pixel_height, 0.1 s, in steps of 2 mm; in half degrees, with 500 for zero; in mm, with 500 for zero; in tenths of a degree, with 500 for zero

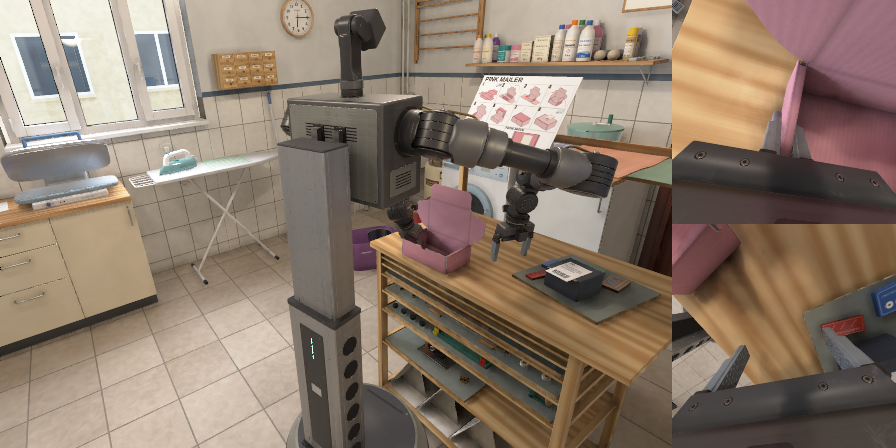R 547 653 1182, -3 99 11, 97 0 24, 103. L 296 736 1466, 43 84 33, 60 0 -80, 9. Base. Camera 1609, -2 40 92, 100 6 0

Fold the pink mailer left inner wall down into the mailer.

R522260465499498499500 L417242436500500500491 B500500500
